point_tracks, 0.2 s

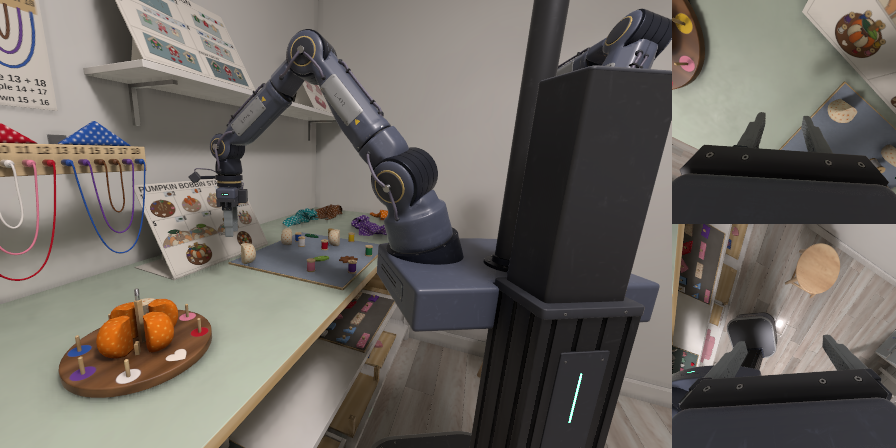R 673 -221 1041, -3 97 23, 99 0 12, 110. L -292 16 855, -3 98 22, -12 -22 97, 52. Base. Camera 378, 3 -97 -23
0: (538.9, 121.2, 1.013)
1: (515.0, 157.7, 1.033)
2: (550.1, 158.6, 1.048)
10: (228.7, 185.7, 0.829)
11: (233.2, 225.7, 0.890)
12: (227.9, 231.9, 0.820)
base: (0.000, 0.000, 0.000)

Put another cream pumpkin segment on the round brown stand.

0: (539.0, 121.1, 1.013)
1: (515.0, 157.6, 1.033)
2: (550.1, 158.6, 1.048)
10: (240.8, 186.4, 0.884)
11: (244.6, 223.9, 0.947)
12: (240.1, 229.7, 0.877)
